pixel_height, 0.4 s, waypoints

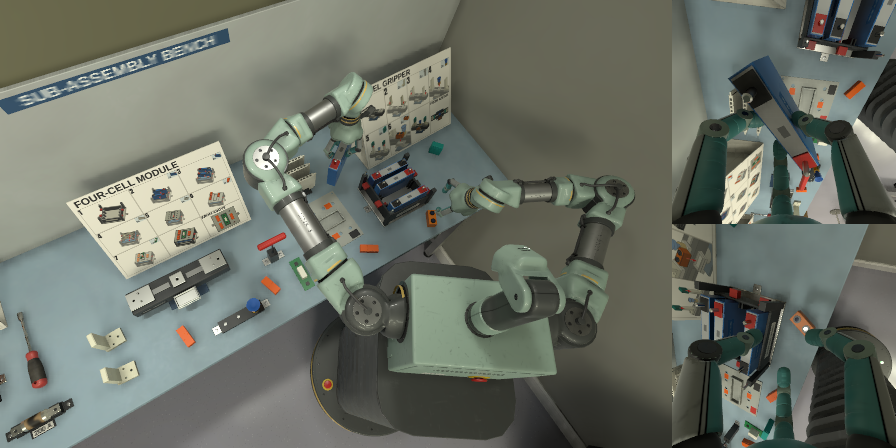R 464 1048 552, -10 92 38, 22 39 -89, 56, tips 0 -36 147, 31 18 146, -31 18 147. L 112 940 649, 0 100 0, 94 0 -34, 35, tips 0 18 149, 23 -18 145, -22 -19 146. Base. Camera 1218, 9 91 40, 99 -10 0

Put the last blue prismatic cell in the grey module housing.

R447201170500500500501i500501500m500501500 L399158264505563495485t500471484i501516497m499516497
